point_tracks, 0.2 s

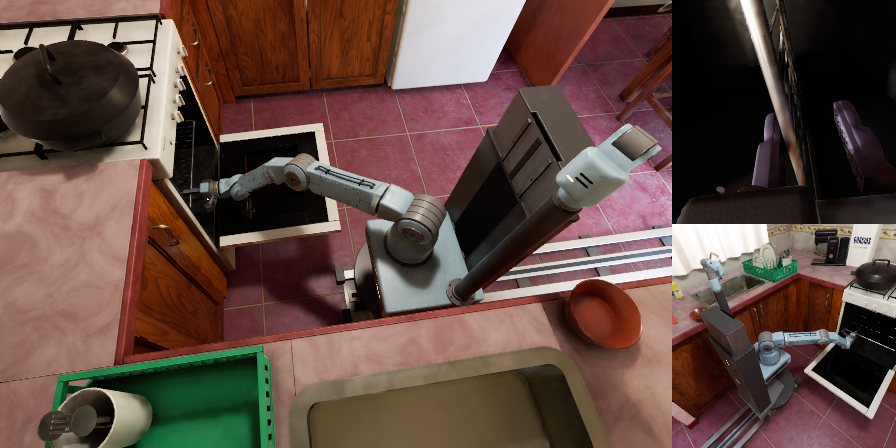R -558 -117 1328, -99 11 -8, -2 46 89, 36. Camera 1626, 2 -46 -89
0: (218.7, 188.5, 1.338)
1: (183.5, 187.8, 1.303)
2: (188.7, 195.7, 1.353)

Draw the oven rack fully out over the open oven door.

0: (218.7, 188.4, 1.337)
1: (185.2, 190.3, 1.318)
2: (187.0, 193.1, 1.336)
